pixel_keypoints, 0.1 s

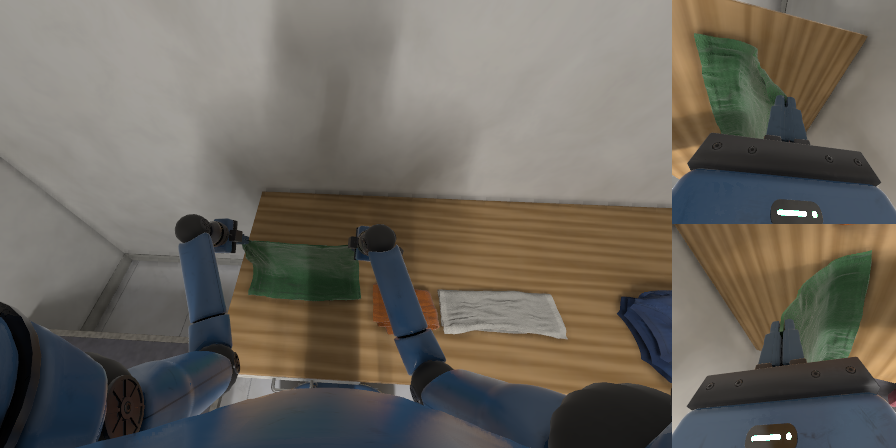R 66 72 867, -17 15 97, -10 98 -17, 6. L -298 52 872, 22 17 96, 0 -98 17, 3. Base. Head 3 54. Camera 1757, 0 -58 -81

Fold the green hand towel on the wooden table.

R529523531520525526519532528 L388511530410515525410522527 B500500500 E500500
